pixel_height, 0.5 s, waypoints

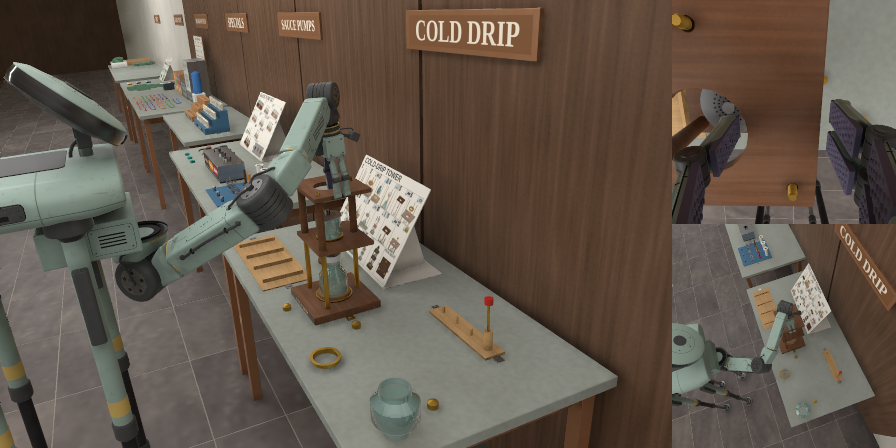R -32 472 1428, 6 100 3, 40 0 -92, 68. Base. Camera 854, -3 38 93, 100 7 0

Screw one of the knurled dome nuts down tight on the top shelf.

R346186402509492493487 B500500500
